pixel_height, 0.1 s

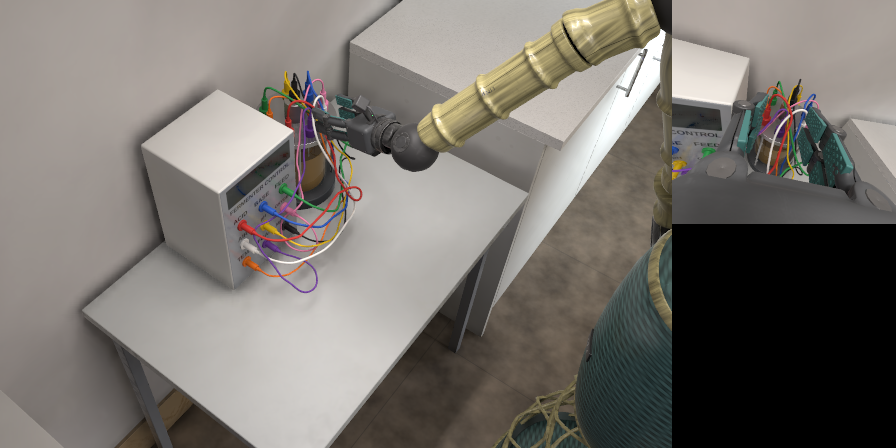R 12 944 1085, -63 30 72, 75 -1 66, 51. Base. Camera 1283, 1 76 65, 100 -2 0

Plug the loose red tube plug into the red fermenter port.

R335103365493499495510 B500500500
